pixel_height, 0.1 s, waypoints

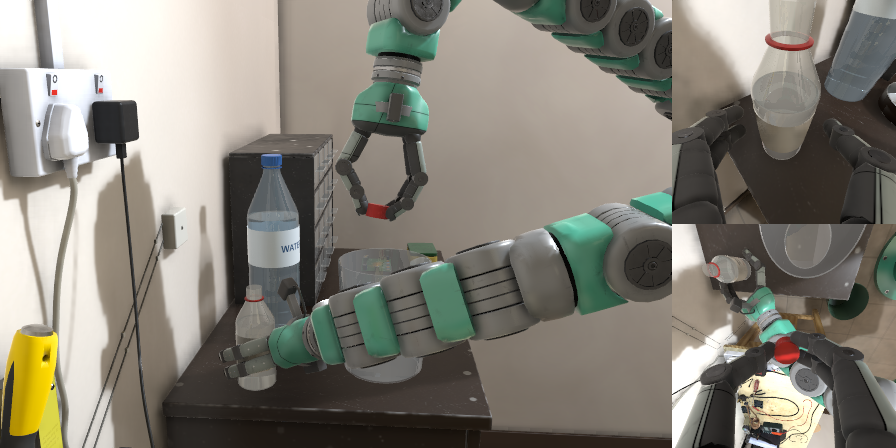R 50 153 735, -15 98 -14, 99 15 1, 16, tips 0 -17 145, 12 15 146, -12 19 146. L -109 383 806, -60 45 66, 74 0 68, 88, tips 0 53 146, 12 -52 147, -12 -51 147. Camera 435, 0 23 97, 100 0 0

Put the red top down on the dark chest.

R405266203505523493484t500524489i500482493m500476489 L277343080499500500500t500501500i500500500m500499500
